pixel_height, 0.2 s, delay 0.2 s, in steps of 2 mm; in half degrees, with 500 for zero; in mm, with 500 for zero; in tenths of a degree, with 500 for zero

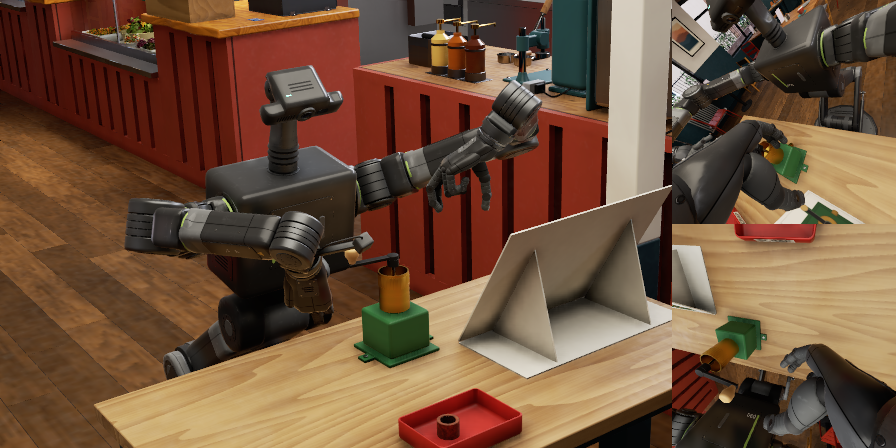R -65 686 1683, 3 18 98, 6 98 -18, 73, tips 15 3 124, 24 91 126, 6 91 125, -10 40 66, -22 39 60. L 207 638 1915, 0 100 0, 99 0 -15, 73, tips 15 -3 125, 23 -90 126, 6 -91 125, -10 -40 66, -21 -39 60. Base. Camera 1736, -2 33 94, 100 6 0

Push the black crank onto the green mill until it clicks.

done
